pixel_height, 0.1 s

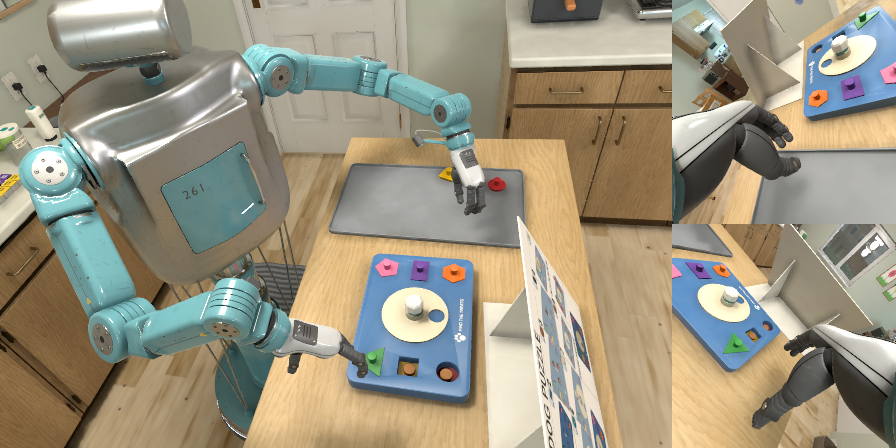R -118 721 416, 0 100 0, 100 0 -5, 96, tips 15 -12 123, 21 106 124, 4 106 125. L 202 774 845, -1 100 -1, -36 1 93, 26, tips 15 -26 124, 23 -67 125, 7 -67 125. Base. Camera 883, -10 68 72, 99 14 0

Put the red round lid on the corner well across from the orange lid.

R325366162500500500500t500500500 L474191104501494499499t500500500i500499500m500501500 B500500500
